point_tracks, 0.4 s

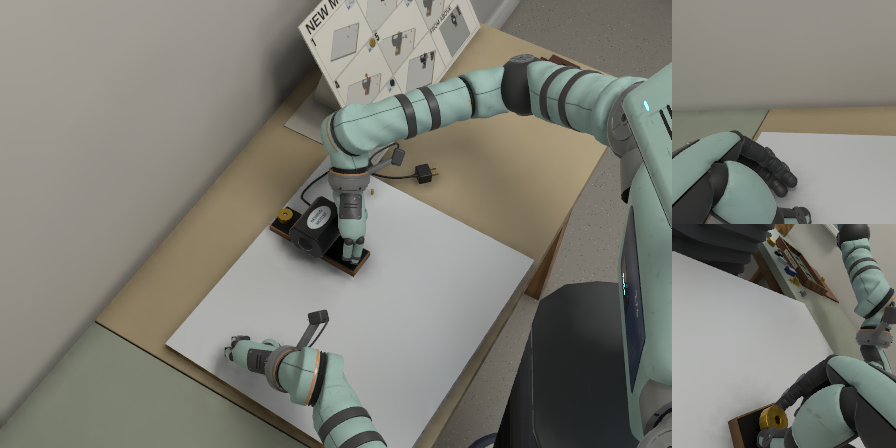R 29 42 1548, -1 59 81, -5 81 -58, 9, tips 13 25 105, 14 56 105, 6 37 63. L -122 183 1469, 0 -6 100, 100 3 0, 20, tips 12 -23 104, 17 -55 105, 3 -56 105. Base. Camera 1336, 0 -58 -82
0: (354.8, 204.6, 1.451)
1: (353.4, 242.0, 1.557)
2: (352.8, 256.8, 1.540)
3: (0.013, 0.025, 0.105)
4: (0.014, 0.056, 0.105)
5: (0.006, 0.037, 0.063)
10: (248.0, 358.0, 1.349)
11: (268.2, 342.8, 1.469)
12: (242.3, 341.9, 1.469)
13: (0.012, -0.023, 0.104)
14: (0.017, -0.055, 0.105)
15: (0.003, -0.056, 0.105)
base: (0.000, 0.000, 0.000)

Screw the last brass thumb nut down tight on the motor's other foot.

0: (353.6, 204.7, 1.452)
1: (352.6, 240.3, 1.560)
2: (351.8, 258.7, 1.539)
3: (0.014, 0.020, 0.104)
4: (0.013, 0.061, 0.105)
10: (247.3, 362.3, 1.360)
11: (271.6, 347.2, 1.479)
12: (239.6, 346.5, 1.480)
15: (-0.001, -0.075, 0.110)
